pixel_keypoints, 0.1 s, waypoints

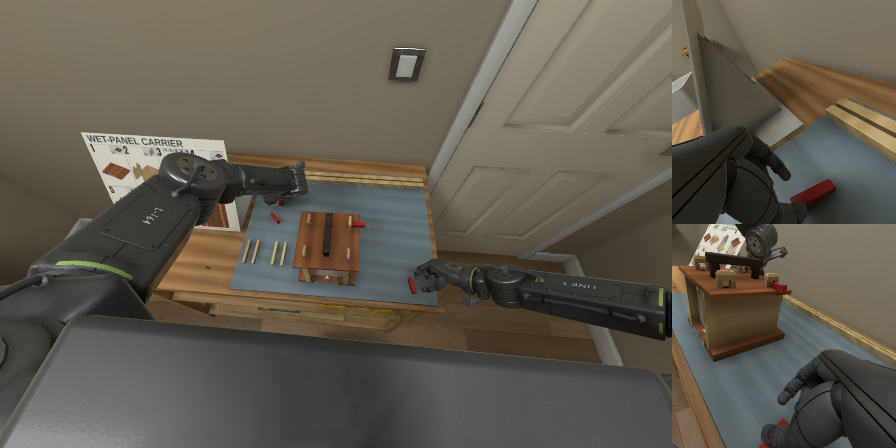R 228 157 657, -42 61 68, -41 -79 45, 13, tips 13 22 104, 12 57 105, 6 36 62, -8 34 55, -18 33 50. L -196 -93 842, 5 25 97, 98 15 -10, 14, tips 13 -21 104, 13 -57 105, 6 -36 62, -8 -34 55, -18 -32 49. Base. Head 5 60. Camera 741, 0 -50 -87

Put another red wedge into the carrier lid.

R622567476586598492583576501t499500500i500500500m500500500r500500499l500500500 L431437500445459500439457499t500500500i500500500m500500500r500499499l501500498 B500500500 E499499
